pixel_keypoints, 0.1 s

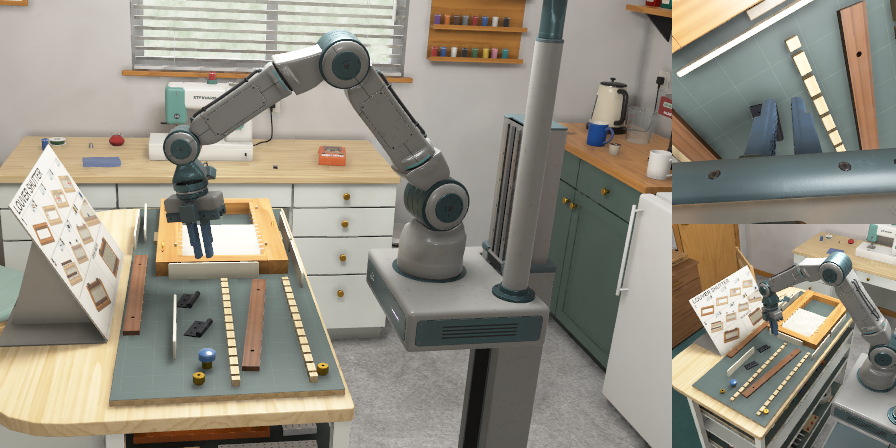R -270 56 1617, 13 94 30, 97 -6 -23, 13. Base. Camera 708, 6 -94 -33

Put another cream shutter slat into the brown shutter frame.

R352470459349557461366556465 B500500500
